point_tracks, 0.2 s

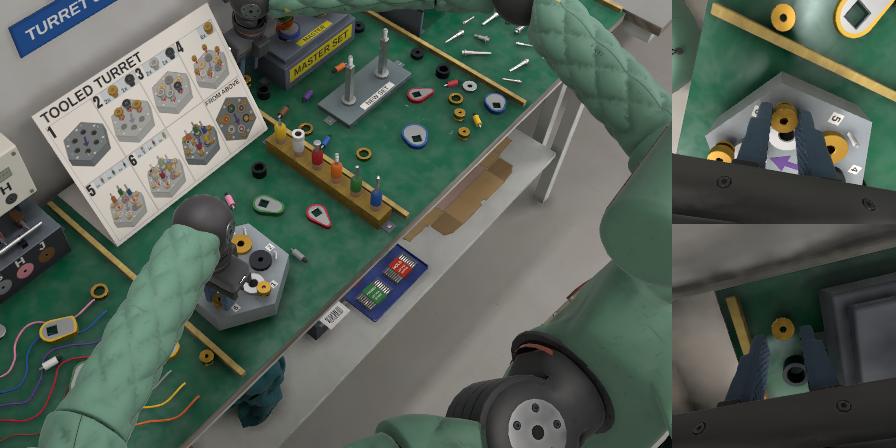R -188 -329 1635, -15 47 87, 66 -60 44, 29. L -191 122 1280, -1 58 82, -86 -42 28, 22. Base. Camera 1198, 2 -58 -82
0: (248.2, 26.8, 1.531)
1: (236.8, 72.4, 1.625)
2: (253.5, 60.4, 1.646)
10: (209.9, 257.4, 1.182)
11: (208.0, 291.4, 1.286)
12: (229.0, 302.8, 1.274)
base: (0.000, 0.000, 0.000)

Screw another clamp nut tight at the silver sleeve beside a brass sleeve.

0: (247.5, 30.1, 1.540)
1: (236.2, 75.3, 1.633)
2: (252.8, 63.4, 1.655)
10: (209.6, 257.1, 1.182)
11: (214.8, 292.7, 1.284)
12: (221.6, 301.1, 1.275)
